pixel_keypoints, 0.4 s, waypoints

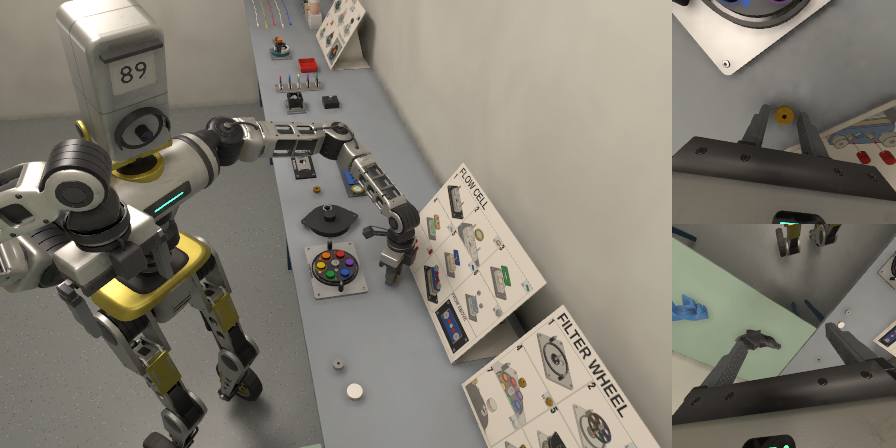R -281 100 643, -3 73 68, 55 -56 62, 110. L 156 140 1271, -4 73 68, 55 -55 62, 39. Base. Camera 1833, 3 -73 -68

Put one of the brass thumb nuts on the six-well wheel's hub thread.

L562531502561567502551588502 B500500500
